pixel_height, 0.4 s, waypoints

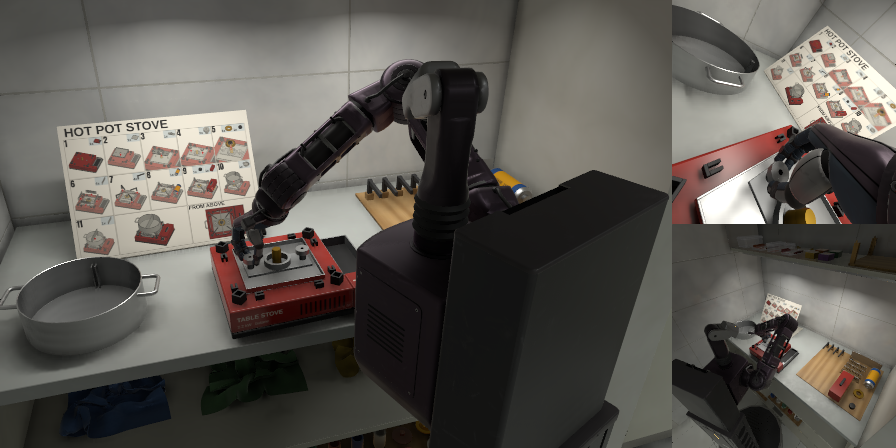R -161 554 902, 0 100 -1, -72 1 69, 19, tips 12 24 104, 20 55 105, 5 55 105, -8 36 47, -18 35 43. Base. Camera 643, 0 47 88, 100 -1 0

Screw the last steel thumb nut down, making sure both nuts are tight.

R249256090501593501485t503515495i498492498m500494498r500500499l500500500 B500500500
